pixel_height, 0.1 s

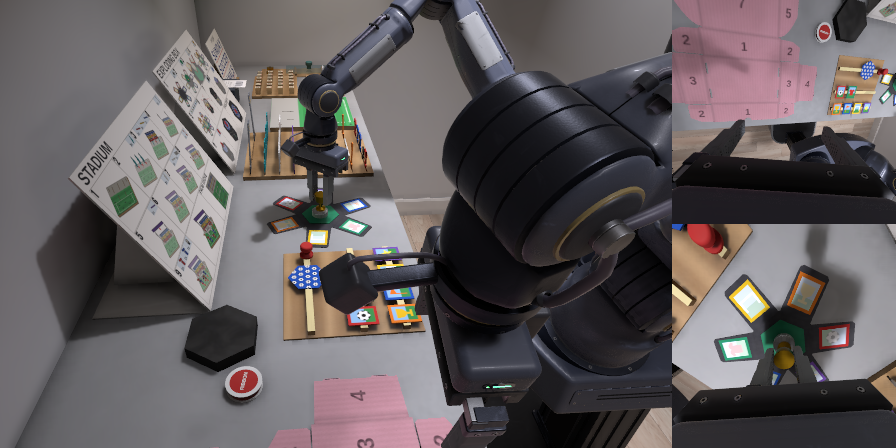R -27 519 861, 0 100 0, -82 0 57, 27. L 92 313 248, -1 97 26, -6 -26 96, 110. Base. Camera 567, 1 57 82, 100 -1 0

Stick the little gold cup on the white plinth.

R319197043500500500494 L441367254 B500500500
